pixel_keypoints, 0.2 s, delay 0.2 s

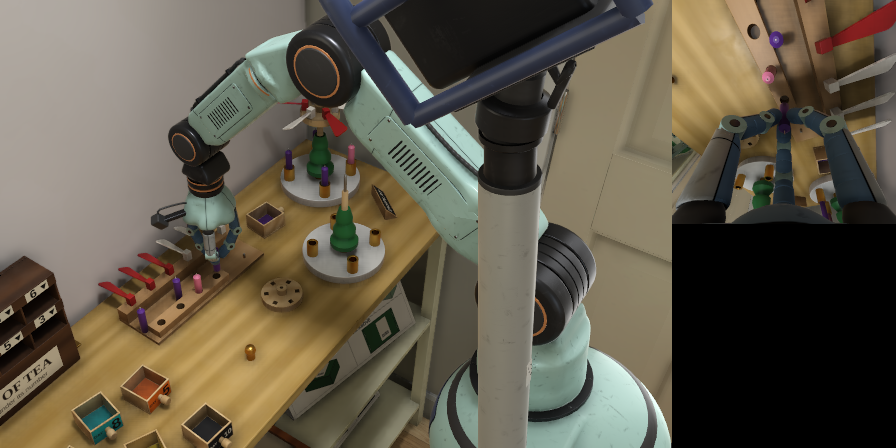R -215 52 1398, 0 76 65, -3 -65 76, 7, tips 0 -11 146, 10 6 146, -10 5 146. Base. Camera 1815, 1 -76 -65

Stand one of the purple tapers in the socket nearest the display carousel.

R405423506410509507411498504t500516491i480488487m520489487 B500500500
